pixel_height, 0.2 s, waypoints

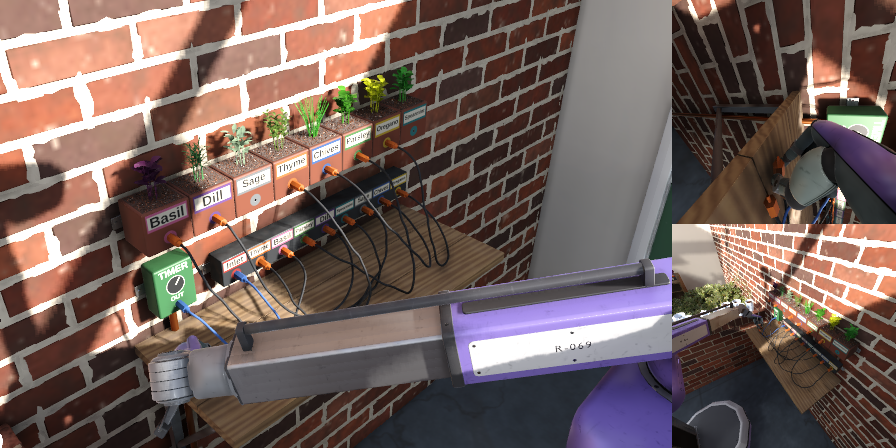R -222 863 864, 50 74 45, -70 4 71, 0, tips 15 37 121, 16 62 122, 7 33 79, -8 29 72, -16 30 62. Base. Camera 878, 0 53 85, 100 0 0

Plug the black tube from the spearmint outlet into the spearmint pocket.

R210375016476501524500t501512496i502487497m500499496r500499496l500500497 B500500500
